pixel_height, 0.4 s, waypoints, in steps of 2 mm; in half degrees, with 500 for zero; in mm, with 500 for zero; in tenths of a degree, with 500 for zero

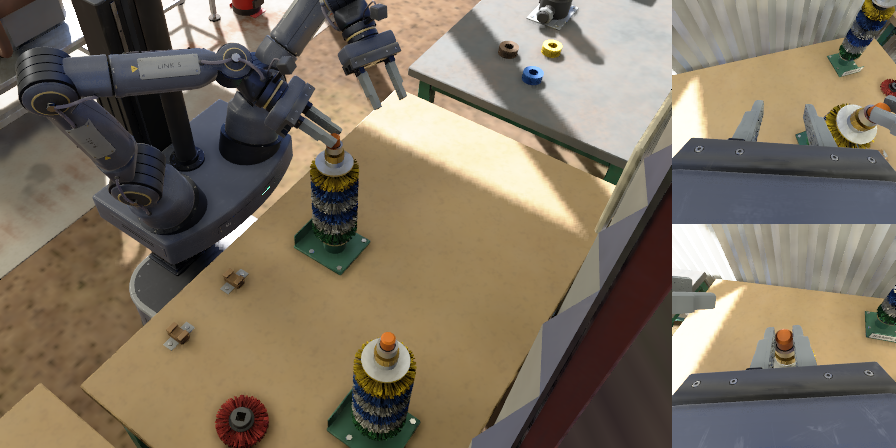R -7 831 907, 82 51 -28, -32 0 -95, 21. L 104 816 999, 40 62 -67, -86 1 -51, 49. Base. Camera 1894, 0 77 64, 100 0 0

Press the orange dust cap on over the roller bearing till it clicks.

R332135531500500501479 L388097539500501501500 B500500500
